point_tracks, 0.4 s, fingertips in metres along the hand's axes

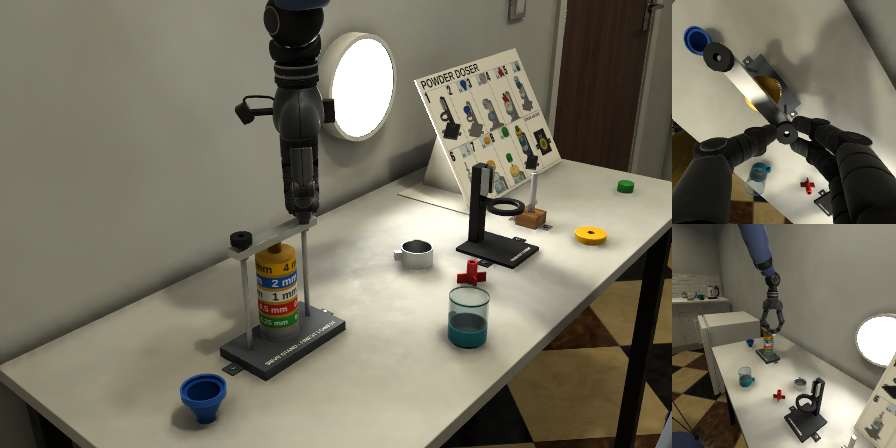R -48 -28 1042, 3 91 41, -9 -41 91, 17, tips 0 -20 176, 15 19 177, -15 19 177. Base. Camera 604, -2 -91 -41
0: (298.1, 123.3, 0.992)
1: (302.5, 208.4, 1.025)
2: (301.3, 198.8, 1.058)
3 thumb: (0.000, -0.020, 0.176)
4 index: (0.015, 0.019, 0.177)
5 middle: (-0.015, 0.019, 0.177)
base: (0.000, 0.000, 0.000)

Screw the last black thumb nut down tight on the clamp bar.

0: (296.0, 122.7, 0.993)
1: (294.9, 205.2, 1.035)
2: (305.5, 200.6, 1.050)
3 thumb: (0.000, 0.003, 0.166)
4 index: (0.015, 0.003, 0.171)
5 middle: (-0.015, 0.004, 0.172)
